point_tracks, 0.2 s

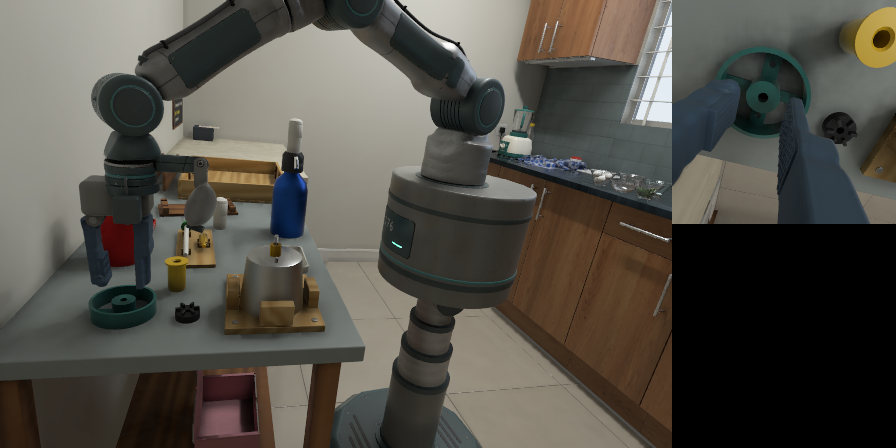R -295 79 596, -10 94 32, 96 2 27, 36. Base. Camera 1171, 12 -94 -31
0: (131.9, 198.5, 0.558)
1: (115.4, 276.7, 0.589)
2: (156.9, 276.0, 0.604)
base: (0.000, 0.000, 0.000)

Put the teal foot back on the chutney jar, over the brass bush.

0: (131.9, 198.8, 0.558)
1: (114.6, 276.8, 0.588)
2: (156.1, 276.4, 0.603)
